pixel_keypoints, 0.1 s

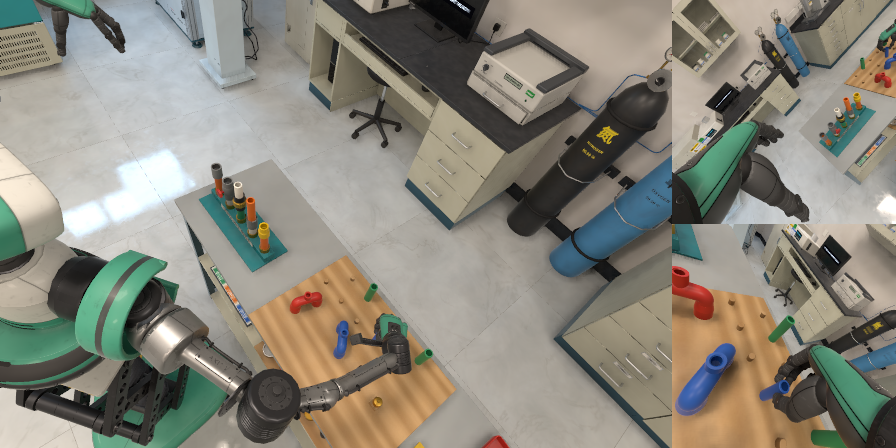R 123 321 1065, -15 55 82, 22 -79 58, 12, tips 15 33 124, 24 60 125, 6 60 125, -10 40 64, -21 39 57. L -549 -394 836, -15 56 82, -91 24 -33, 96, tips 15 12 123, 21 -106 124, 4 -106 125, -13 -107 122, -28 -104 102. Base. Camera 1111, 15 -56 -82

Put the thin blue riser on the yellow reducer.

R553632477541660483542650476t501510497i499493498m500495498r500500497l501500498 L233154500
